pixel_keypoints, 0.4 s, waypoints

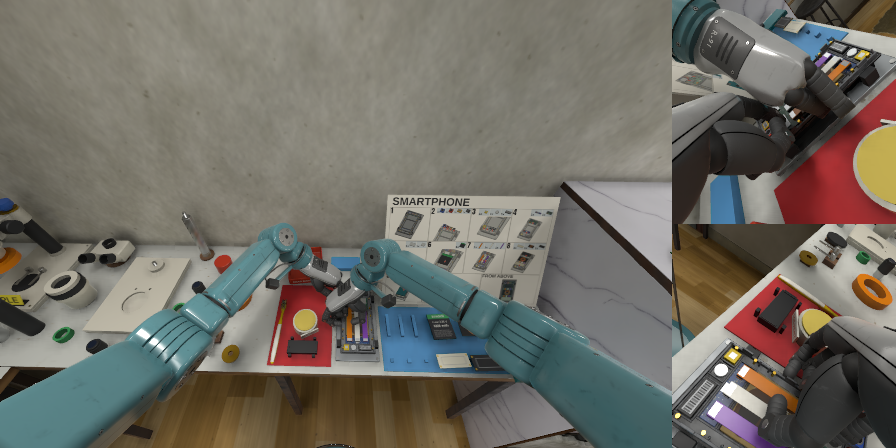R 28 254 640, 18 85 49, -98 14 11, 11, tips 17 28 106, 17 65 107, 6 43 67. L -23 189 689, 3 72 69, -100 -3 8, 0, tips 33 -78 95, 29 -110 122, 5 -40 64. Base. Camera 646, 0 -72 -70

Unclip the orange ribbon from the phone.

R502595494515647495505648494t501501500i500499501m500500507 L490566507487604506494606507t500500500i498501500m500500500 B500500500
